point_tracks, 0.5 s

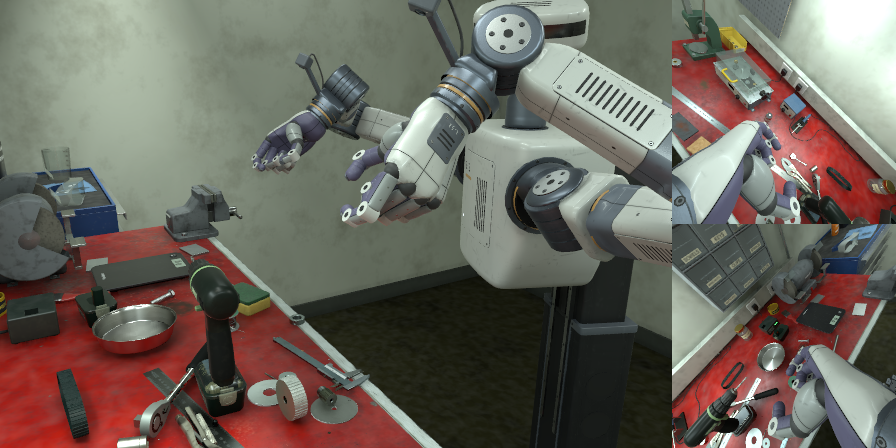R -121 -103 1062, -25 78 -57, -79 17 59, 25, tips 16 19 108, 16 75 108, 6 43 74, -10 40 66, -21 39 59. L 8 -28 600, -73 45 52, 12 -66 74, 31, tips 15 -15 109, 16 -78 108, 6 -43 74, -10 -40 66, -21 -39 60. Base. Camera 526, -1 -96 -30
0: (289.3, 123.1, 1.129)
1: (278.8, 164.5, 1.048)
2: (261.3, 170.1, 1.075)
3: (0.016, 0.019, 0.108)
4: (0.016, 0.075, 0.108)
5: (0.006, 0.043, 0.074)
6: (-0.010, 0.040, 0.066)
7: (-0.021, 0.039, 0.059)
10: (436.8, 136.2, 0.538)
11: (345.4, 181.2, 0.619)
12: (340.2, 212.0, 0.581)
13: (0.015, -0.015, 0.109)
14: (0.016, -0.078, 0.108)
15: (0.006, -0.043, 0.074)
16: (-0.010, -0.040, 0.066)
17: (-0.021, -0.039, 0.060)
base: (0.000, 0.000, 0.000)

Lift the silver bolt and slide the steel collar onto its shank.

0: (265.5, 141.8, 1.168)
1: (253.9, 187.9, 1.099)
2: (240.3, 190.9, 1.122)
3: (0.017, 0.023, 0.107)
4: (0.017, 0.069, 0.108)
7: (-0.021, 0.039, 0.060)
10: (382.6, 198.3, 0.586)
11: (336.4, 224.2, 0.696)
12: (315.1, 249.4, 0.667)
13: (0.016, -0.017, 0.107)
14: (0.016, -0.077, 0.108)
